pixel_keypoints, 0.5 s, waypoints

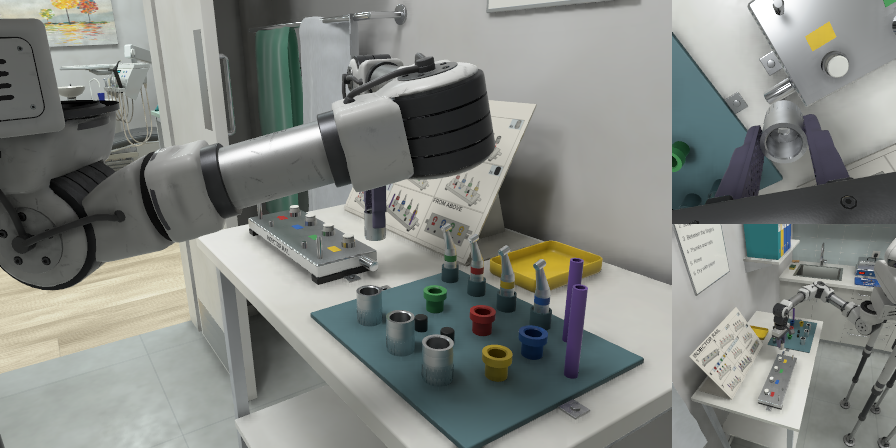R 65 -12 882, 4 95 32, -21 -30 93, 34. Base. Camera 370, -5 -95 -32

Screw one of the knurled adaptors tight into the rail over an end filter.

R480348648492445656476440629 B500500500
